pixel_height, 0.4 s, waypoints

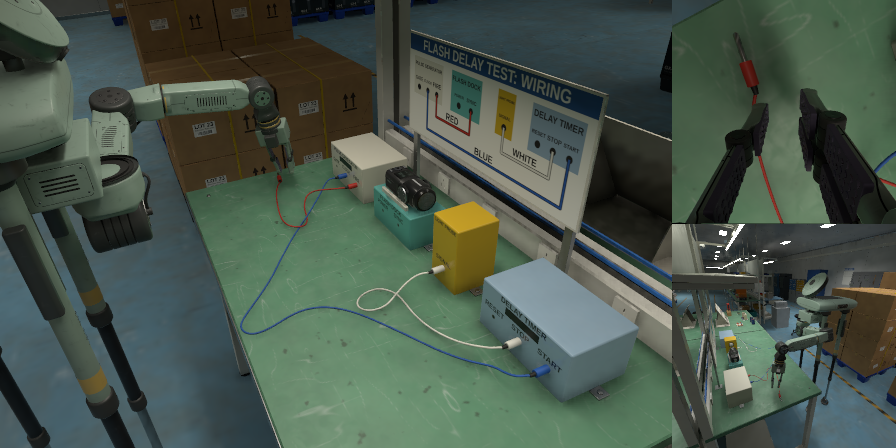R -197 651 1380, 14 97 20, 99 -12 -8, 27. Base. Camera 720, -4 53 85, 100 7 0

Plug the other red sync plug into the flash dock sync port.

R277163063479467513500 B500500500
